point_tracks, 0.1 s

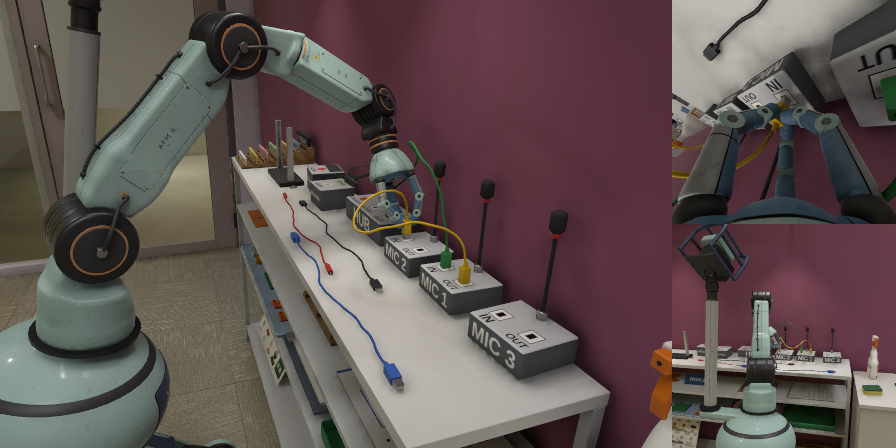R 142 -7 992, 25 97 -7, 75 -15 64, 5, tips 0 -14 147, 3 2 142, -10 10 147. Base. Camera 424, 0 -94 -35
0: (388.2, 164.3, 1.001)
1: (399.1, 220.4, 0.984)
2: (407.1, 218.7, 1.000)
3: (0.000, -0.014, 0.147)
4: (0.003, 0.002, 0.142)
5: (-0.010, 0.010, 0.147)
base: (0.000, 0.000, 0.000)

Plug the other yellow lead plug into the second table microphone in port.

0: (388.1, 167.2, 1.003)
1: (399.7, 223.1, 0.988)
2: (406.1, 221.6, 1.001)
3: (0.000, 0.000, 0.140)
4: (-0.005, -0.002, 0.137)
5: (0.006, -0.004, 0.135)
